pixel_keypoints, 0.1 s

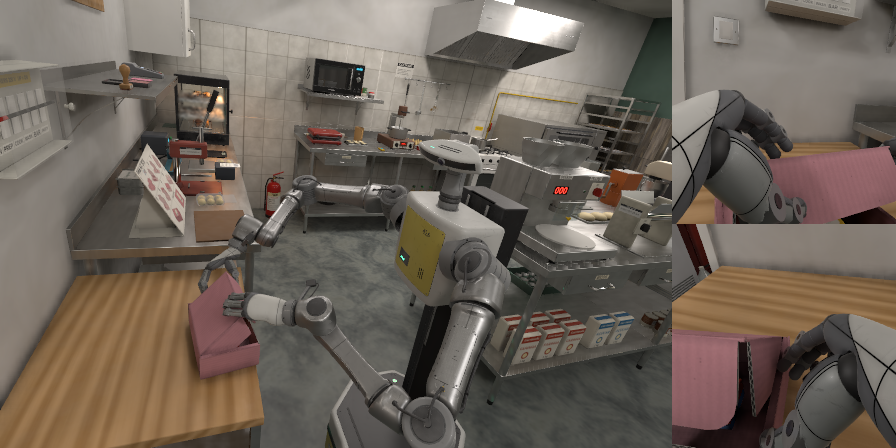R -364 220 1125, 15 98 -14, -94 10 -32, 62, tips 12 12 134, 25 91 135, 7 91 136, -11 91 131. L -255 223 958, -66 26 71, 74 35 57, 50, tips 13 -18 134, 25 -84 135, 7 -84 136, -11 -85 131. Base. Camera 785, 13 -91 -40

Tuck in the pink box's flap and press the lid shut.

R382549502400601504370607501t499500500m500500500r500500500 L432628521416638515393625508t500500500r500500500 B500500500
